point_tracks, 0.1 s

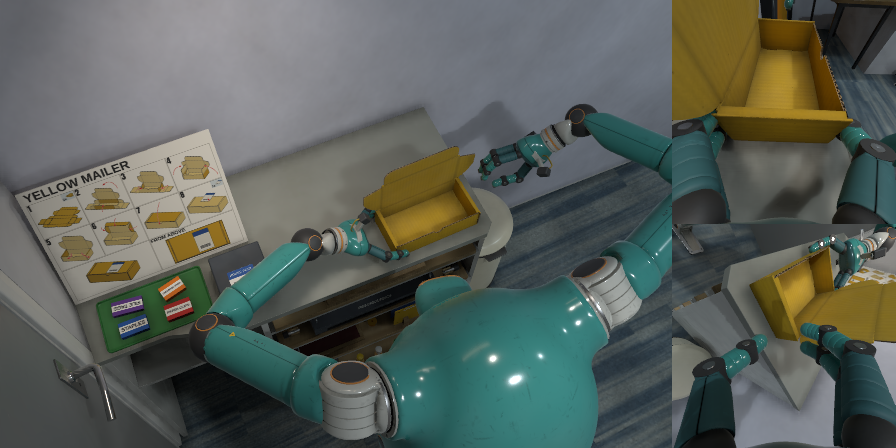R 363 -110 1628, -74 49 47, -67 -40 -63, 36, tips 0 -27 146, 12 26 147, -12 26 147. L 130 20 1636, 82 -10 56, 40 80 -44, 104, tips 0 59 146, 12 -62 147, -12 -62 147. Base. Camera 2332, -4 -47 -88
0: (535.4, 148.0, 1.572)
1: (497.0, 181.2, 1.645)
2: (484.4, 170.7, 1.610)
3: (0.000, -0.027, 0.146)
4: (0.012, 0.026, 0.147)
5: (-0.012, 0.026, 0.147)
10: (349.1, 237.6, 1.569)
11: (402.4, 253.5, 1.608)
12: (379.1, 210.7, 1.663)
13: (0.000, 0.059, 0.146)
14: (0.012, -0.062, 0.147)
15: (-0.012, -0.062, 0.147)
base: (0.000, 0.000, 0.000)

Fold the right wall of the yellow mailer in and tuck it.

0: (540.9, 141.5, 1.564)
1: (503.1, 176.0, 1.638)
2: (489.2, 162.8, 1.609)
5: (-0.012, 0.025, 0.146)
10: (349.1, 237.8, 1.569)
11: (401.0, 250.9, 1.612)
12: (380.5, 213.4, 1.660)
13: (0.000, 0.035, 0.147)
14: (0.012, -0.043, 0.150)
15: (-0.012, -0.042, 0.149)
